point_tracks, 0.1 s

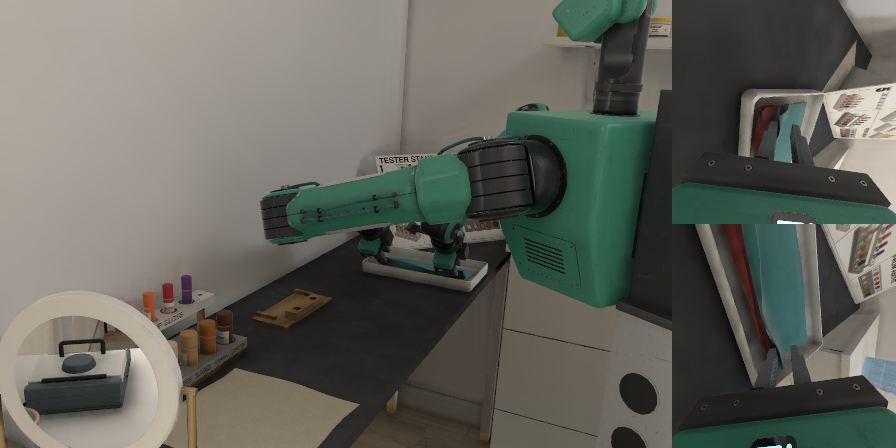R 304 110 1622, 30 52 80, 34 -84 42, 20. L 130 80 1710, 32 53 79, 33 -84 43, 20. Base. Camera 567, 3 -97 -26
0: (446.2, 242.7, 1.527)
1: (451.7, 272.9, 1.614)
2: (455.8, 259.4, 1.631)
10: (371.1, 229.6, 1.616)
11: (385.4, 246.3, 1.719)
12: (381.0, 259.0, 1.702)
base: (0.000, 0.000, 0.000)

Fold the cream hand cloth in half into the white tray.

0: (445.5, 240.2, 1.517)
1: (451.1, 270.7, 1.604)
2: (455.2, 257.2, 1.621)
10: (369.8, 227.0, 1.607)
11: (384.2, 244.0, 1.710)
12: (379.8, 256.7, 1.693)
